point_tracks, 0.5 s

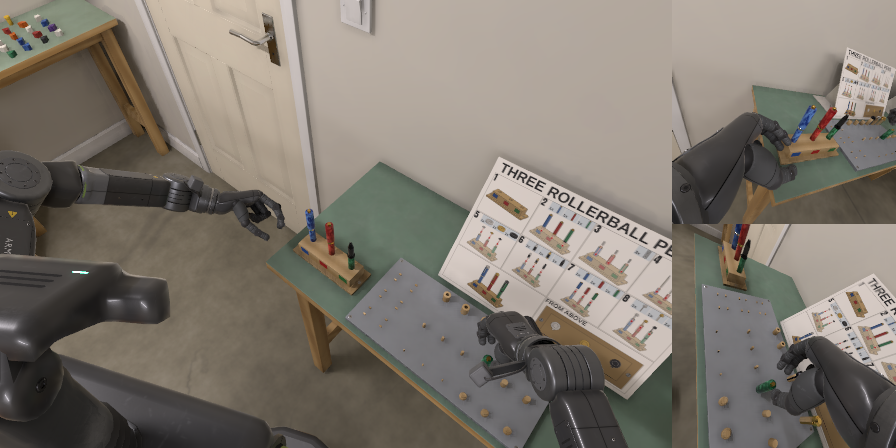R 283 232 789, 5 60 80, -11 -79 60, 30, tips 15 24 124, 23 69 125, 6 70 126, -10 40 66, -22 39 59. L -147 11 993, 64 76 10, -66 62 -42, 29, tips 15 -25 125, 24 -69 126, 6 -69 126, -10 -40 66, -21 -39 59. Base. Camera 868, -5 -61 -79
0: (508.8, 322.9, 0.693)
1: (495.3, 364.1, 0.774)
2: (486.3, 337.3, 0.804)
3: (0.015, 0.024, 0.124)
4: (0.023, 0.069, 0.125)
5: (0.006, 0.070, 0.126)
6: (-0.010, 0.040, 0.066)
7: (-0.022, 0.039, 0.059)
10: (235.8, 187.7, 0.980)
11: (262.9, 234.7, 0.982)
12: (278.6, 221.2, 1.003)
13: (0.015, -0.025, 0.125)
14: (0.024, -0.069, 0.126)
15: (0.006, -0.069, 0.126)
16: (-0.010, -0.040, 0.066)
17: (-0.021, -0.039, 0.059)
base: (0.000, 0.000, 0.000)

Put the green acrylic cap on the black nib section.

0: (503.0, 334.5, 0.727)
1: (491.2, 373.4, 0.807)
2: (482.5, 347.2, 0.838)
4: (0.024, 0.070, 0.125)
5: (0.006, 0.070, 0.125)
7: (-0.021, 0.039, 0.059)
10: (235.8, 187.6, 0.981)
11: (262.8, 234.6, 0.983)
12: (278.6, 221.0, 1.004)
14: (0.023, -0.069, 0.126)
16: (-0.010, -0.041, 0.066)
17: (-0.021, -0.040, 0.059)
